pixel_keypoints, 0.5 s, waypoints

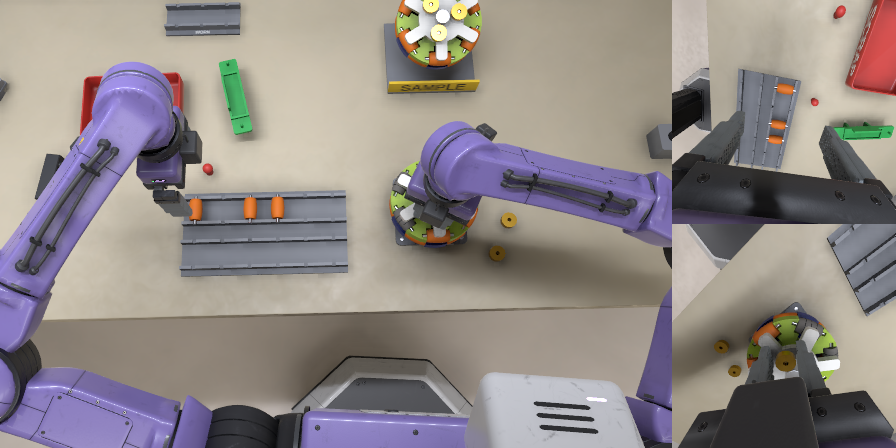R 149 -17 907, 0 28 96, -90 -42 13, 32. L -219 -69 843, 0 28 96, -3 -96 28, 94. Base. Camera 963, 0 -29 -96

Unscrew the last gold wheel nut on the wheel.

R607439500603494499584466501 L322374500 B500500500
